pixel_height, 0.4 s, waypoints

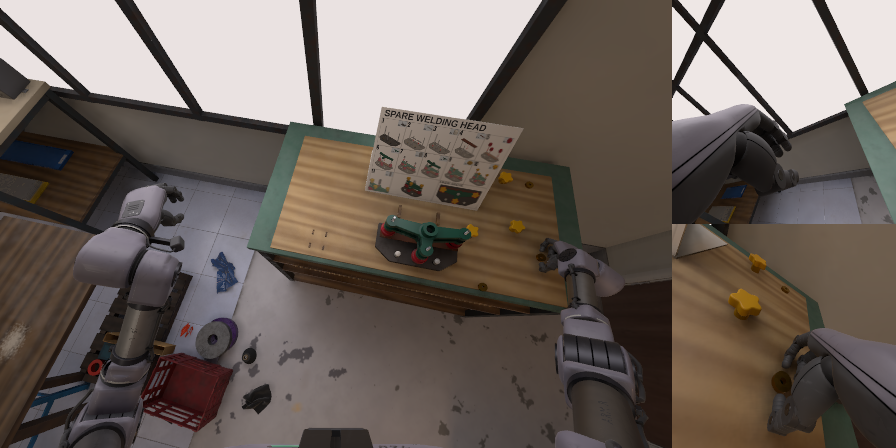R 709 844 204, 0 100 0, 44 0 90, 23, tips 16 20 109, 23 72 110, 5 44 74, -11 40 66, -27 37 60. L -379 541 254, -7 94 34, 18 34 -92, 27, tips 15 -26 125, 22 -68 126, 5 -67 125, -11 -40 66, -27 -38 59. Base. Head 0 69. Camera 854, 0 93 36, 100 0 0

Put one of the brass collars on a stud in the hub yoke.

R539258004500500500492t500506500i500494500m500500501r500499500l500500500 L177207312500500500501t500500500i500500500m500500500r500500500l500500500 B500500500
